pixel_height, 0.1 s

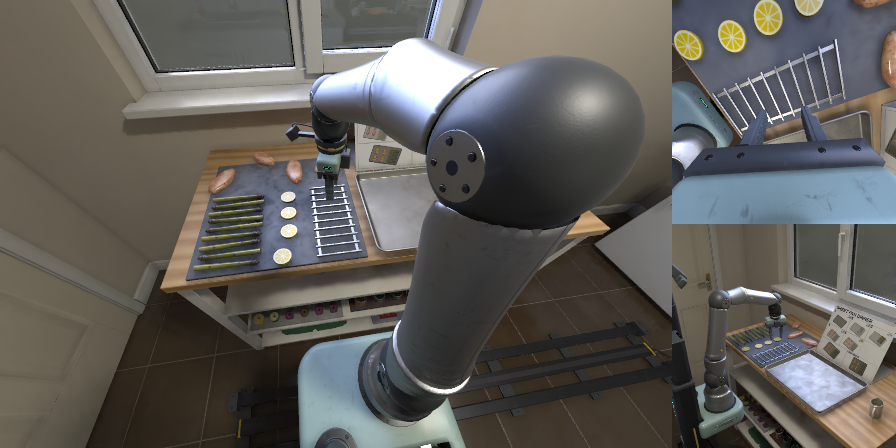R -11 401 452, 0 100 0, 15 0 99, 48. Base. Head -8 51. Camera 518, 0 77 63, 100 0 0

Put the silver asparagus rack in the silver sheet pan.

R331191108500481500500
